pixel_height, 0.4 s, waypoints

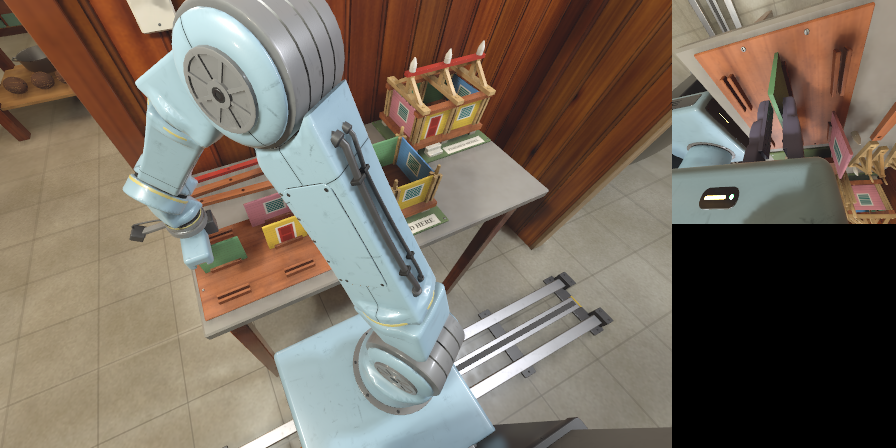R -270 533 316, 0 100 0, -40 0 91, 13. Base. Camera 611, 0 81 58, 100 0 0

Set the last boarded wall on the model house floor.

R205248078500500500487 B500500500
